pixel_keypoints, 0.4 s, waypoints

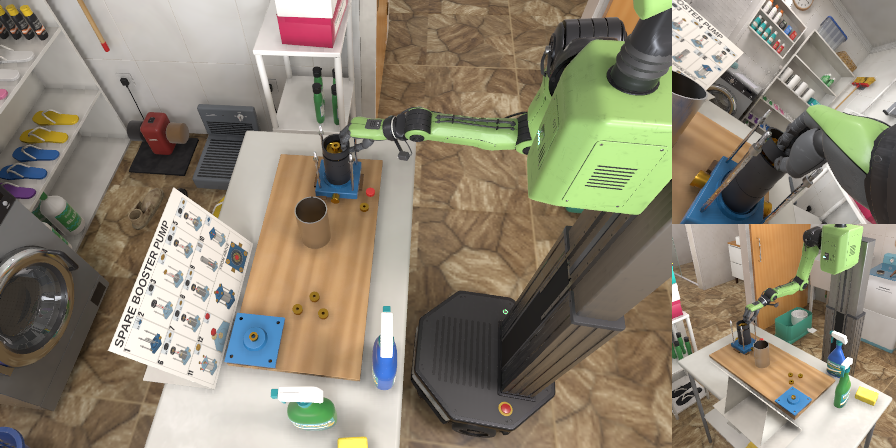R 37 -217 1304, -39 32 86, -89 -39 -25, 3, tips 15 38 124, 23 56 125, 6 55 125, -10 43 55. Base. Camera 1169, -7 -54 -84

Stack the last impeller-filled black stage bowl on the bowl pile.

R531356504514388503509385505t501510496i499496498m499494497r500500501 B500500500
